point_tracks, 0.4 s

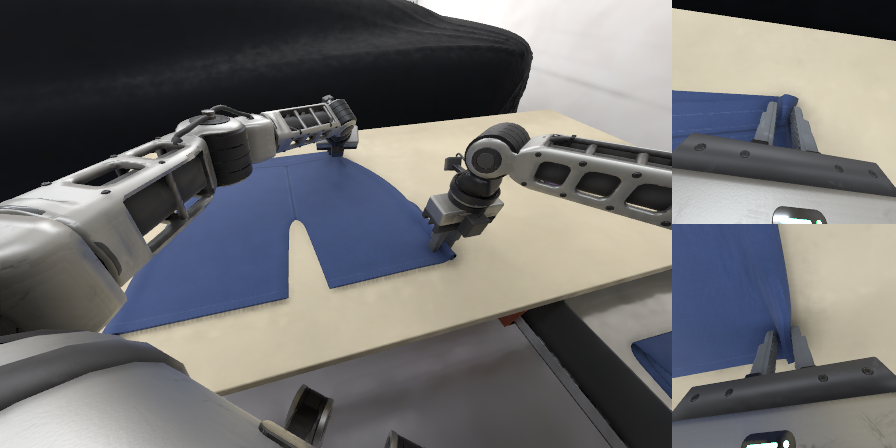R 211 40 475, -2 66 75, 97 -17 18, 21. L -3 -228 732, -5 3 100, 100 -5 5, 20. Base. Head 23 46. Camera 571, 0 -70 -71
0: (466.3, 198.7, 0.385)
1: (431.0, 244.6, 0.471)
2: (449.0, 240.9, 0.478)
10: (336.2, 133.8, 0.612)
11: (340.7, 149.3, 0.733)
12: (327.7, 149.8, 0.731)
base: (0.000, 0.000, 0.000)
head: (0.400, 0.798)

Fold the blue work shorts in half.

0: (461.7, 202.7, 0.390)
1: (431.1, 247.0, 0.477)
2: (443.2, 244.5, 0.482)
10: (334.0, 136.5, 0.618)
11: (336.7, 152.0, 0.738)
12: (327.8, 152.3, 0.737)
base: (0.000, 0.000, -0.001)
head: (0.398, 0.797)
